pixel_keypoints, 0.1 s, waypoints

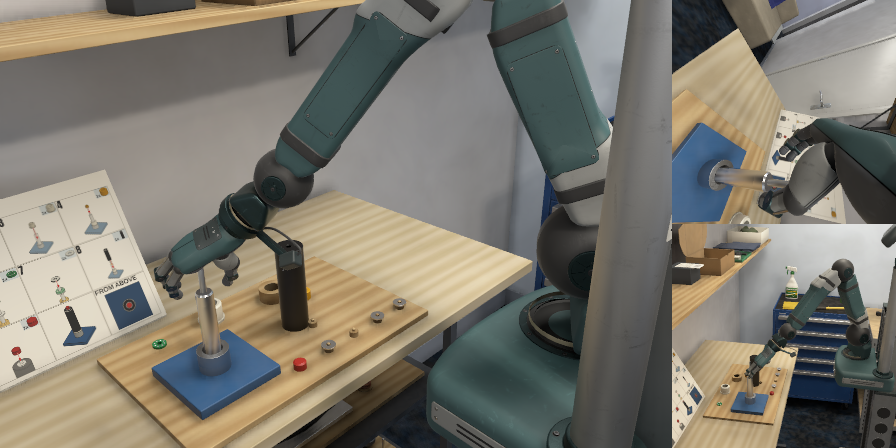R -196 88 932, -13 55 82, -95 17 -27, 58, tips 15 10 124, 21 83 125, 4 83 125. Base. Camera 665, -5 -90 -43

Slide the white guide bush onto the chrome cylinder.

R357489532388548529335561530t500500500i500500500m500500500 B500500500
